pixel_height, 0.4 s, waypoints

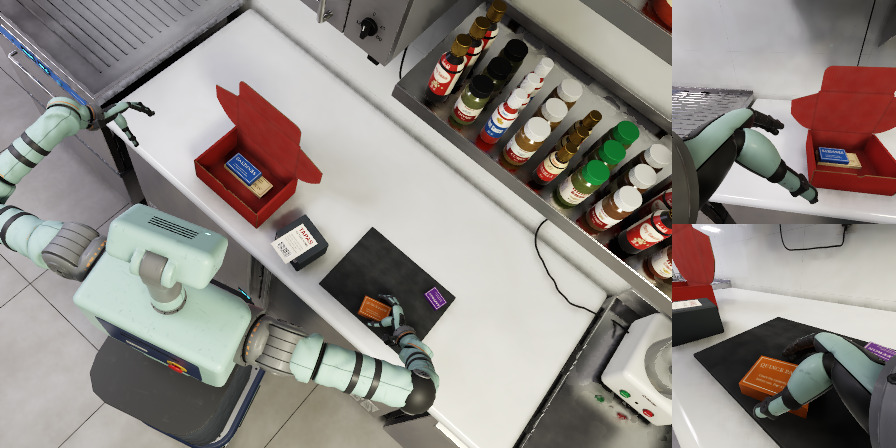R 365 1543 413, -63 70 32, 41 -5 91, 73, tips 13 -4 104, 18 82 105, 3 81 105. L -305 1284 805, 69 71 -18, -25 0 -97, 81, tips 13 10 103, 18 -89 104, 3 -90 105. Base. Camera 1575, 14 91 40, 99 -16 0

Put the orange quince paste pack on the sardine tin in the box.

R374310025500500500499t500500500i500499500m500499500 L142127291500500500500t500500500i500500500m500500500 B500500500
